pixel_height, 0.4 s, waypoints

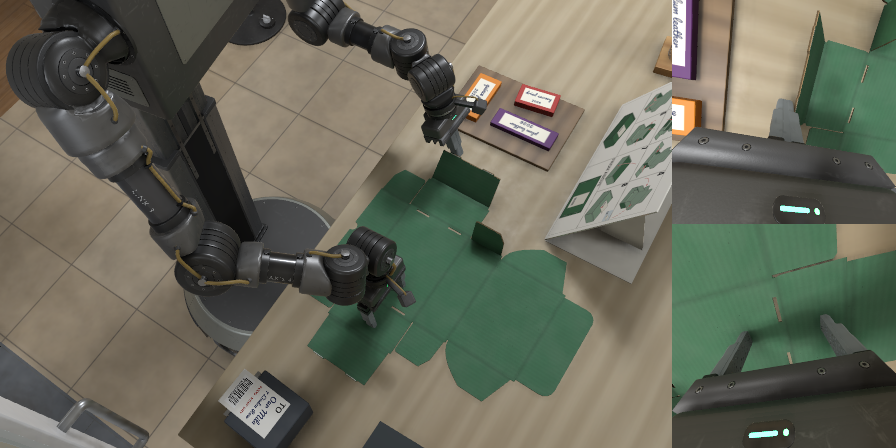R 1 1249 490, 12 99 -8, -59 0 -81, 96. L 171 1196 821, 30 93 -22, -59 0 -81, 0. Base. Camera 1265, -7 88 48, 100 8 0

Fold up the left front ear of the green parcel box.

R384303002500500500501 L427156039500500499500 B500500500
